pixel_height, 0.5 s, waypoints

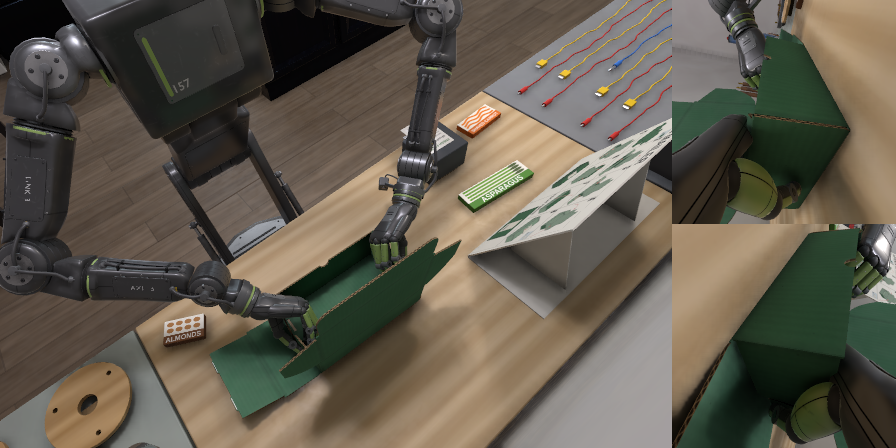R -142 784 279, 33 68 -65, 87 5 49, 0, tips 15 35 123, 21 49 124, 4 52 124, -13 51 123, -28 51 109. L 48 772 430, 20 73 -66, 80 26 54, 10, tips 16 -33 124, 21 -56 124, 4 -59 124, -12 -61 121, -27 -63 109. Base. Camera 807, -8 81 58, 99 10 0

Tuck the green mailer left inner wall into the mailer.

R304345018493500496499t502517494i499492497m500497499r501493497l501498499 L395269032498501500490t502481492i500504498m500501499r500501500l500504499 B501500500
